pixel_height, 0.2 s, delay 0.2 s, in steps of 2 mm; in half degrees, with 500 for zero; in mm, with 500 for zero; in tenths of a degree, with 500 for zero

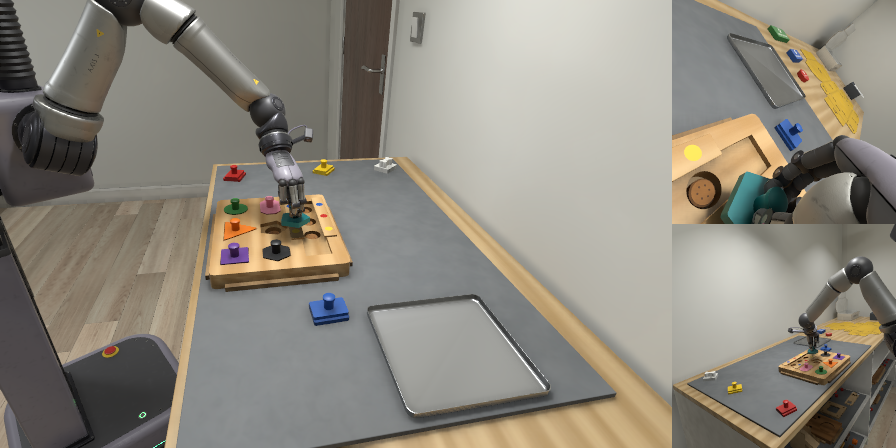R -71 356 700, 4 100 -8, 40 -9 -91, 10, tips 14 27 104, 20 50 105, 5 49 104, -9 35 49. Base. Camera 1250, 2 48 88, 100 -3 0

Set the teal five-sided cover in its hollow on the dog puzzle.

R272210439484485493490t500505499i500497499m500499500r500500500 B500500500
